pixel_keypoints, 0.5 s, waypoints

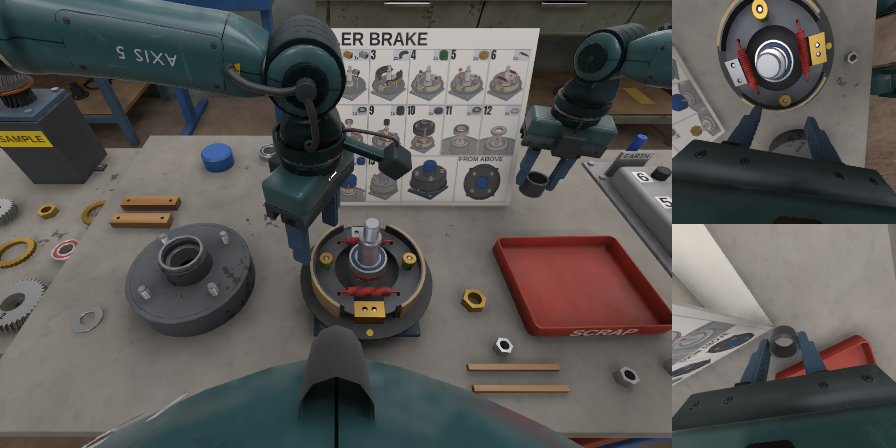R 351 -78 571, 0 66 75, 95 23 -21, 38. L -25 14 418, 0 67 74, -47 66 -59, 60. Base. Camera 452, 0 -66 -75

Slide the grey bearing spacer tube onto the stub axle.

R692315300640434313672425352 L345394518348525543406493489 B500500500
